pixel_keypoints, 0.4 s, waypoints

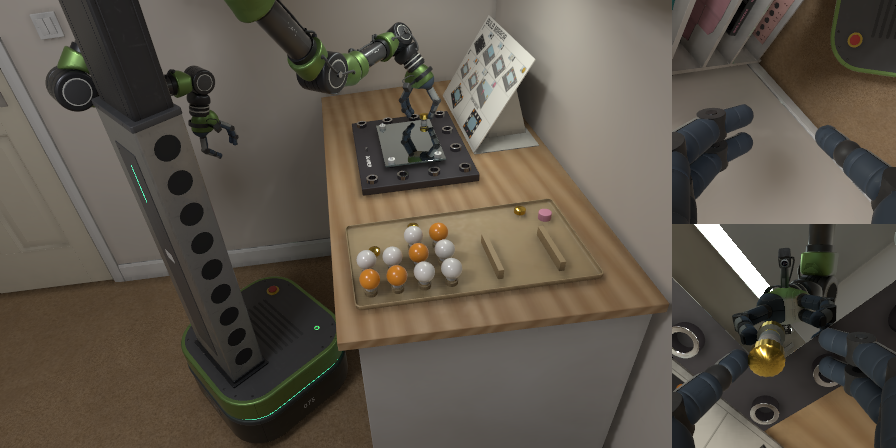R 264 -348 1589, 12 79 60, -85 -23 48, 51, tips 0 -35 146, 12 34 146, -12 33 146. L -357 -248 1636, 41 54 74, -65 74 -19, 46, tips 0 32 145, 12 -31 147, -12 -30 147. Base. Camera 1594, -12 -79 -61

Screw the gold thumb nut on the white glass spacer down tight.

R576281495588339494565334497i500500500m500501500 L367346500381397499397372501t500501500i500500500m500500500 B500500500
